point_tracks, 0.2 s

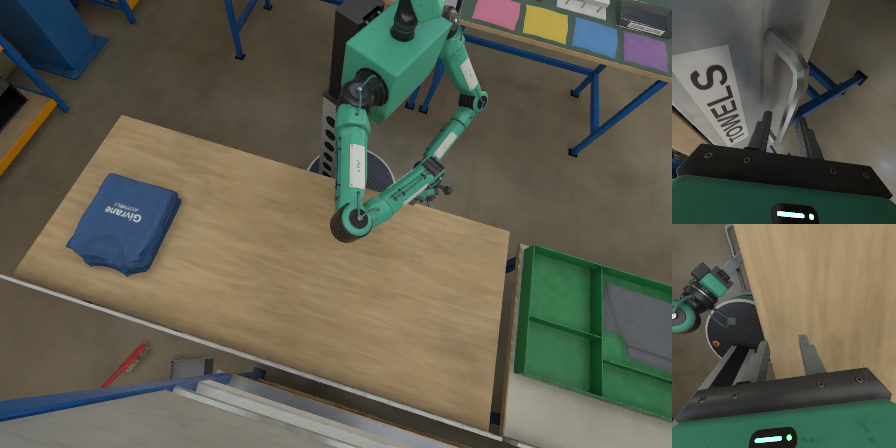R 302 -104 1345, -8 37 93, -28 88 -38, 40. L 452 -58 1617, 27 92 27, 13 -31 94, 33. Base. Camera 2123, 8 -37 -93
0: (421.7, 181.5, 1.234)
1: (413.7, 189.8, 1.356)
2: (410.7, 202.9, 1.334)
10: (426.0, 186.4, 1.585)
11: (430.3, 209.1, 1.642)
12: (431.8, 212.3, 1.593)
base: (0.000, 0.000, 0.000)

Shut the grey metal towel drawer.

10: (426.0, 186.0, 1.585)
11: (430.3, 208.7, 1.642)
12: (431.8, 211.9, 1.592)
